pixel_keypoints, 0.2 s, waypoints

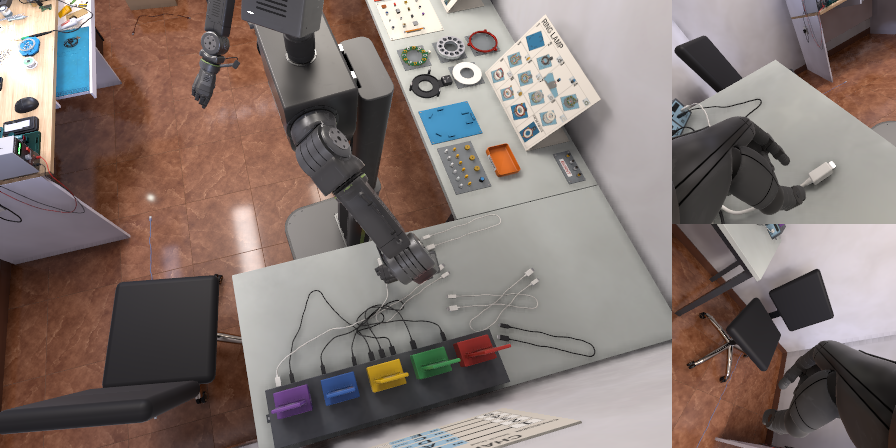R -453 -424 1327, -42 30 86, -11 92 -38, 15, tips 13 20 105, 13 59 105, 6 37 62, -8 34 55, -18 33 50. L 166 154 1318, -6 13 99, 97 -24 9, 16, tips 13 -19 105, 13 -59 106, 6 -36 62, -8 -33 55, -18 -32 49. Base. Camera 2103, -1 -38 -93

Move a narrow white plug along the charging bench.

R374284500370310500368322500t500500499i500500500m500500499r500500500l500500499 L553560509552556510539562508t500500500i500500500m500500499r500500500l501500499 B500500500
